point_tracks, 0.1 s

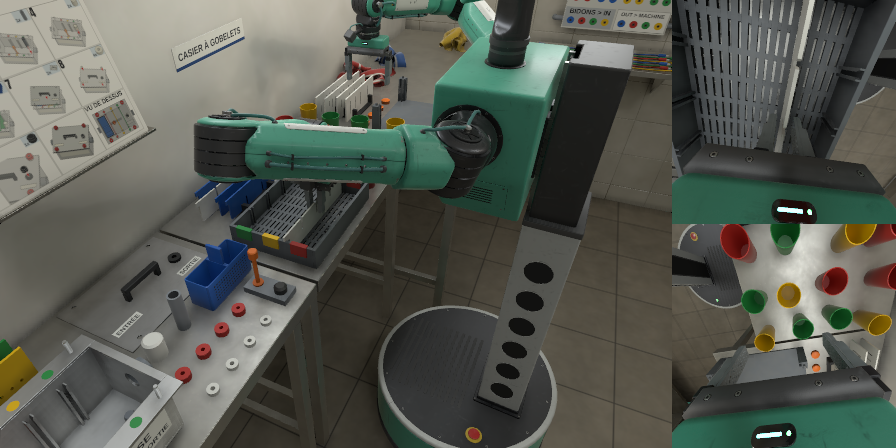R 96 -436 1386, 4 79 61, -90 -23 36, 110. L -53 -46 1222, 4 79 61, 90 24 -37, 22. Base. Camera 1618, -4 -79 -61
0: (367.2, 35.0, 1.312)
1: (387.7, 79.4, 1.362)
2: (347.3, 74.2, 1.409)
10: (311.7, 165.8, 1.149)
11: (322.0, 207.1, 1.214)
12: (308.0, 203.6, 1.229)
base: (0.000, 0.000, 0.000)

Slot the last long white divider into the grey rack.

10: (311.4, 165.5, 1.149)
11: (321.7, 206.9, 1.214)
12: (307.7, 203.3, 1.230)
